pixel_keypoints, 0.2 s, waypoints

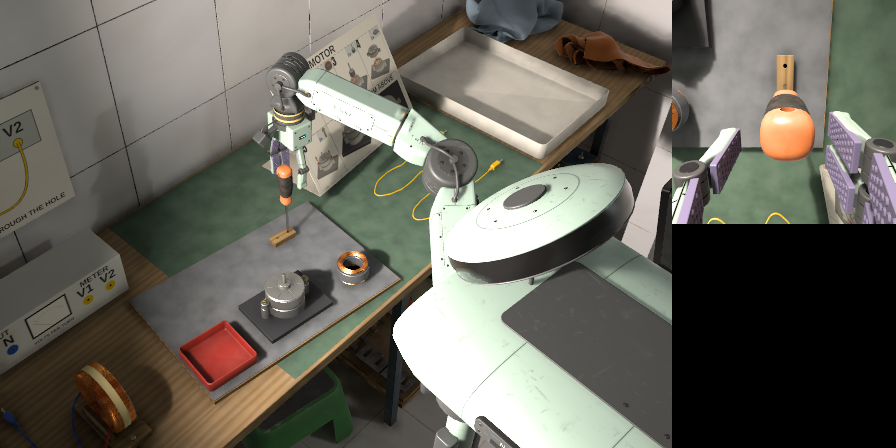R -97 -111 1690, -2 72 69, -65 -54 54, 63. Base. Camera 2148, 0 -72 -70

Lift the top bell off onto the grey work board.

R471354504482437502458404505
